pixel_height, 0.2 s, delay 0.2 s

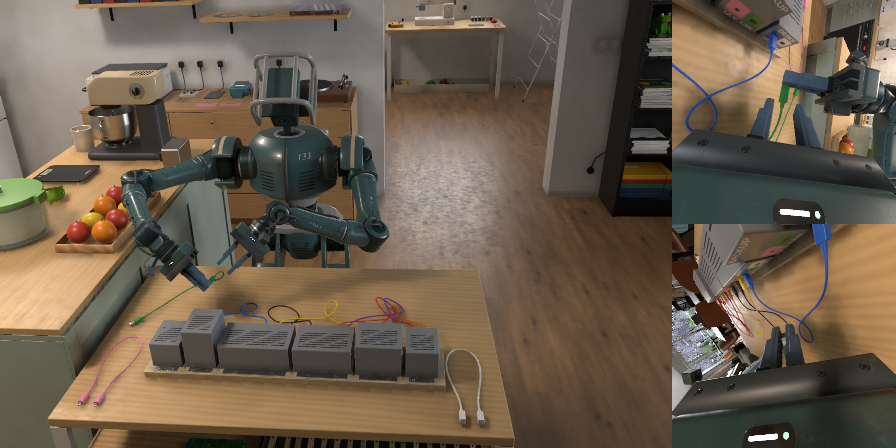R -395 887 1463, 69 70 -18, -67 72 20, 7. L -341 855 1510, -72 59 -36, -68 -71 19, 28. Base. Camera 1020, -2 44 90, 100 4 0

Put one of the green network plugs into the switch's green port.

R204284133500500500493 L223267161500500500500 B500500500
